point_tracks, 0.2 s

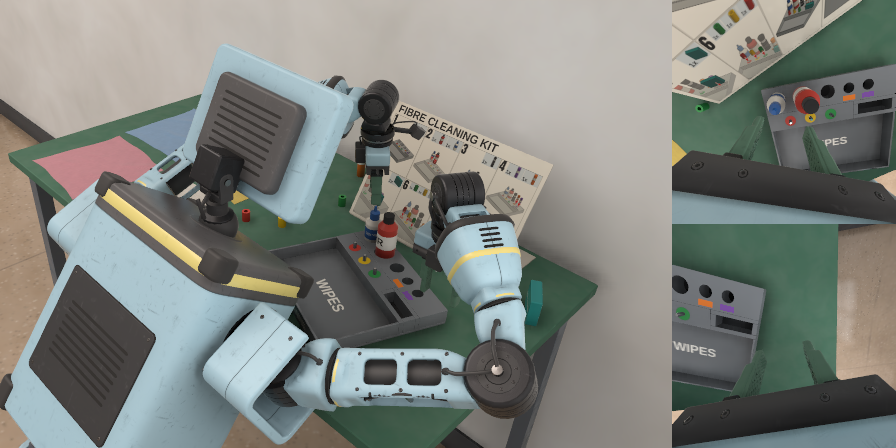R 188 122 1213, -5 82 56, 77 39 -50, 52. L 85 -72 1448, 0 81 58, -1 58 -81, 55. Base. Camera 920, 6 -83 -56
0: (448.7, 236.8, 1.146)
1: (422.6, 282.2, 1.232)
2: (456.4, 299.7, 1.195)
10: (376.3, 140.5, 1.378)
11: (375.2, 199.4, 1.417)
12: (373.8, 180.6, 1.479)
base: (0.000, 0.000, 0.000)

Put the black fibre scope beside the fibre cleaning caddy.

0: (448.8, 236.8, 1.146)
1: (422.7, 282.2, 1.232)
2: (456.5, 299.7, 1.196)
10: (358.9, 133.6, 1.404)
11: (363.2, 191.3, 1.445)
12: (357.6, 172.6, 1.506)
